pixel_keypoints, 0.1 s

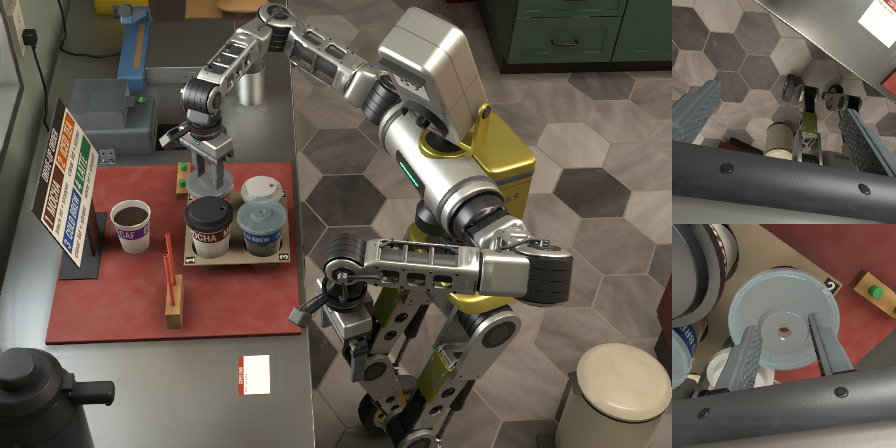R -266 -100 1962, -3 71 70, -76 -47 45, 44. L 9 201 1525, -3 71 70, -40 -65 65, 110. Base. Camera 1461, 3 -71 -70

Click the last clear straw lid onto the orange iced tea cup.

R369363501383438502364420501 L507609500 B500500500
